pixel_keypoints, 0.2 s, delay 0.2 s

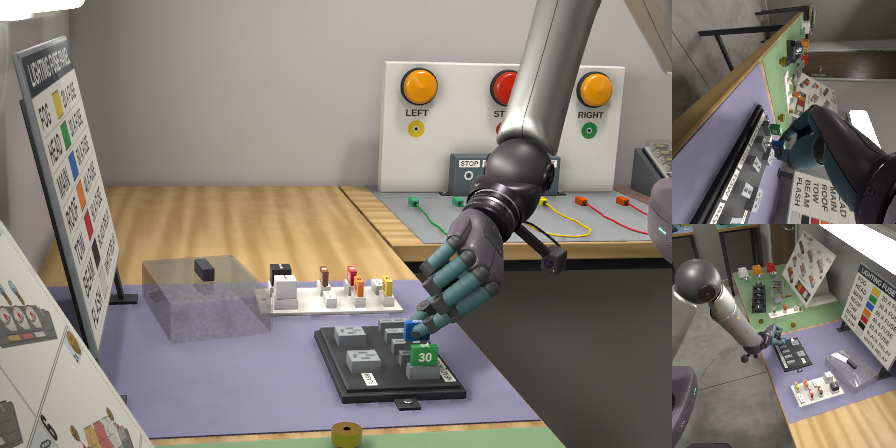R 88 104 963, -75 66 -3, 18 16 -97, 0, tips 14 38 125, 16 56 125, 7 45 65, -10 42 58, -22 41 53. Camera 1231, 3 -97 -23

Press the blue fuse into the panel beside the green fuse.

R666544504579654504586662499t502508497i501492497m500500500r500500500l501499501
